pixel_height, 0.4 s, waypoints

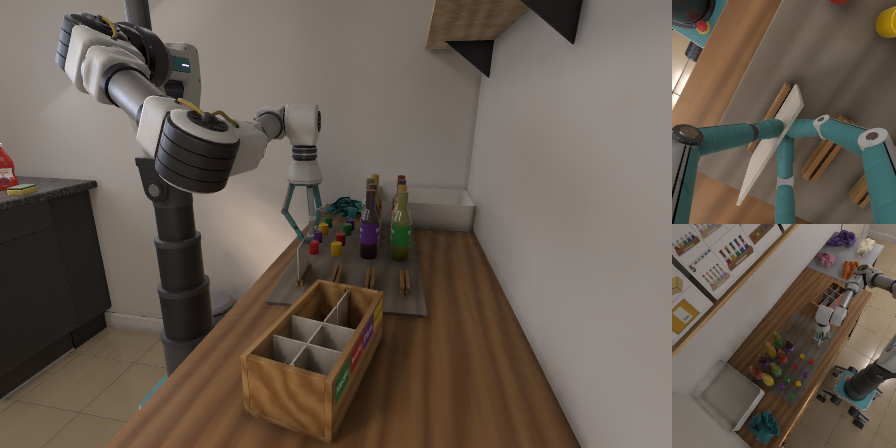R -73 320 876, 0 100 0, 99 0 -15, 0, tips 0 -6 199, 4 4 199, -4 4 199. Base. Camera 427, 0 30 95, 100 -1 0

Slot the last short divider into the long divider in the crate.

R311218193500451500516t500518493i484484491m516484491
